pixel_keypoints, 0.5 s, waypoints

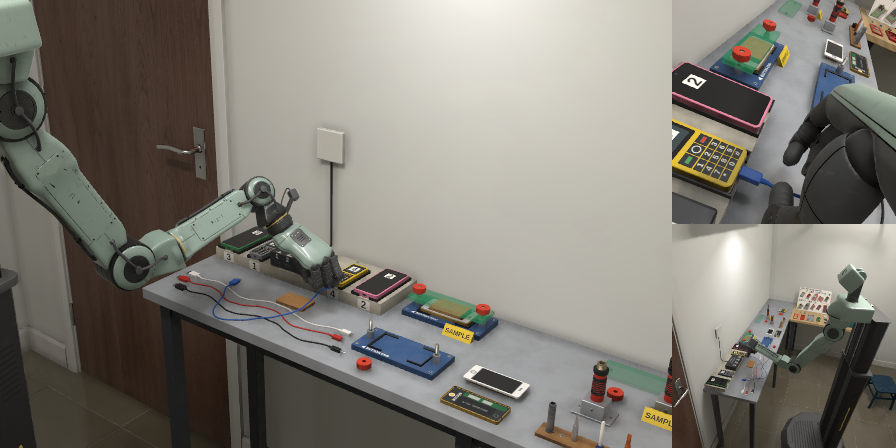R -32 140 1943, 18 81 56, 76 24 -60, 10, tips 22 36 129, 24 77 130, 8 53 89, -13 49 79. Base. Camera 1728, 0 -92 -38

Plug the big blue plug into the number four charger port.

R411532507437562518447566515t500498500i500501500m500500500r500500499 B500500500
